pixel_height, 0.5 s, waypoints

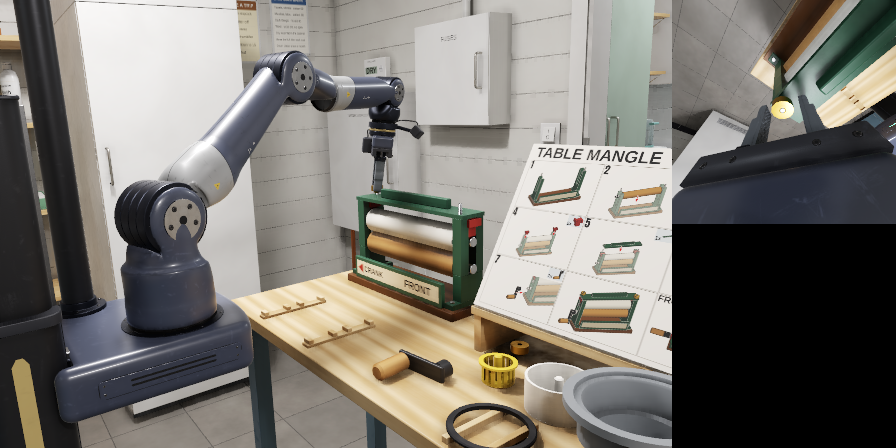R 91 198 1348, -13 99 0, 0 0 -100, 42. Base. Camera 430, -1 21 98, 100 5 0

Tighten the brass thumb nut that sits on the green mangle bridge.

R376185229505426486478
